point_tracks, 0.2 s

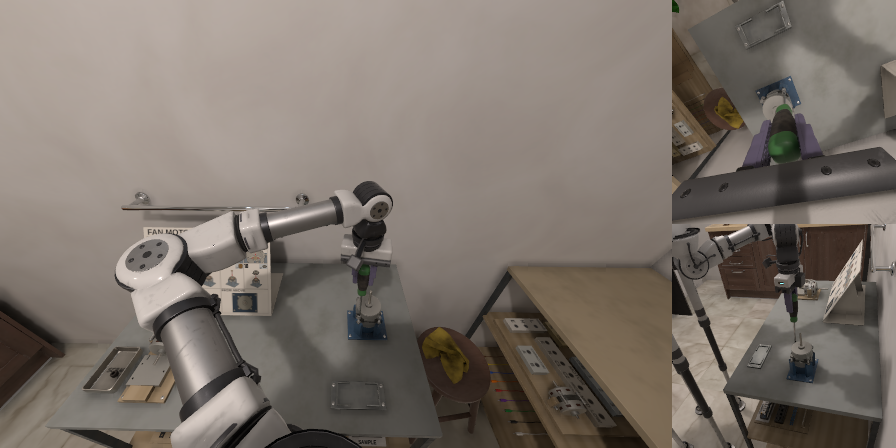R 69 138 568, 0 82 58, -98 -10 14, 29. Base. Camera 707, 0 -81 -58
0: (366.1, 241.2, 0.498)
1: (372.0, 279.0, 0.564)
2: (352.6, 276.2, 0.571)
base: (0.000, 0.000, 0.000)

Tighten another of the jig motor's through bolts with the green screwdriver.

0: (366.1, 241.5, 0.499)
1: (365.8, 279.7, 0.563)
2: (359.4, 275.7, 0.574)
